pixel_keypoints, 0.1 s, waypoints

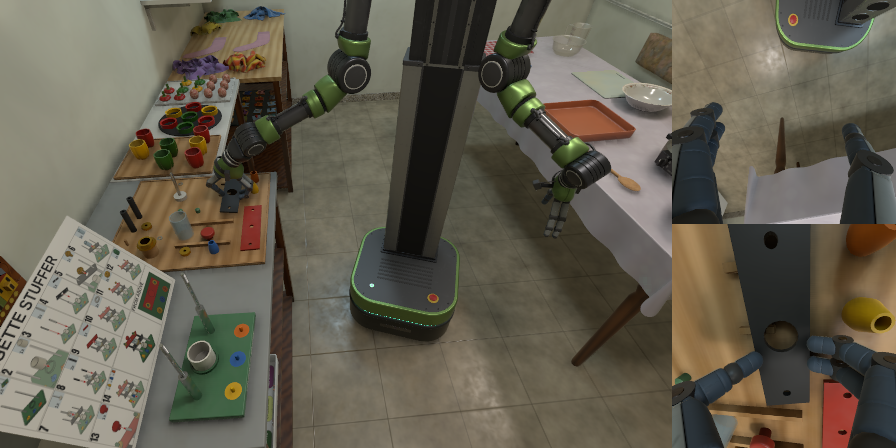R -346 -92 1222, -12 70 71, 99 2 15, 43, tips 0 -30 129, 12 30 132, -12 30 132. L 649 -24 1124, 2 71 70, 26 -68 68, 126, tips 0 75 145, 12 -74 147, -12 -74 147. Base. Camera 809, -2 -71 -70

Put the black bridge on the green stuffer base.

R392407486387451487402452486t500528481i500476488m500477489 L726441500 B501500500
